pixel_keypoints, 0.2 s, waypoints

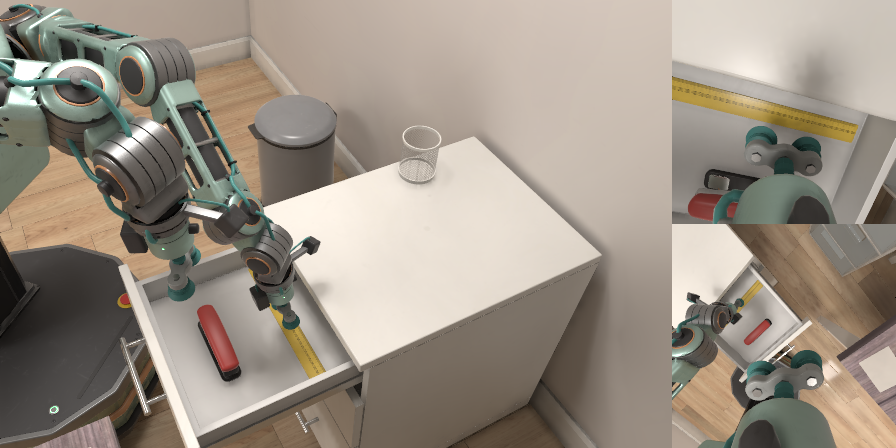R -184 60 765, 5 64 77, 0 77 -64, 40. L -93 163 1164, 10 65 76, 48 64 -61, 40. Camera 1027, 3 -69 -72

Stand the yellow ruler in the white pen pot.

R323474500 L438576502456651502442616502
